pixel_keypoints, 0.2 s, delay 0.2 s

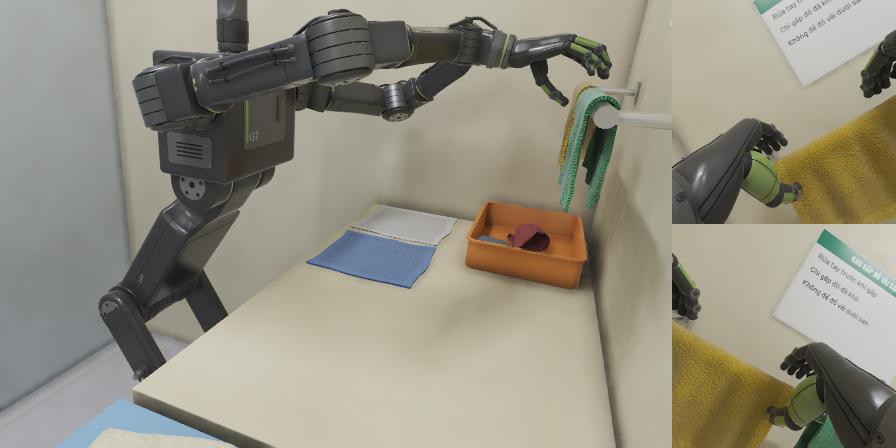R 436 -246 857, 67 73 12, 68 -54 -50, 58, tips 15 11 124, 21 83 125, 4 83 126, -12 84 121, -27 86 109. L 503 -302 1023, 53 83 -17, -68 54 50, 58, tips 15 -10 124, 21 -83 125, 4 -84 125, -13 -84 122, -27 -86 110. Base. Camera 1293, 5 -94 -34

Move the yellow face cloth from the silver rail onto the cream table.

R705222501725323502768277499t500499500i500500500m500500500r500500500l500501500 L703229500723310498754276501t500500500i500500500r500500500l500500500 B500500500
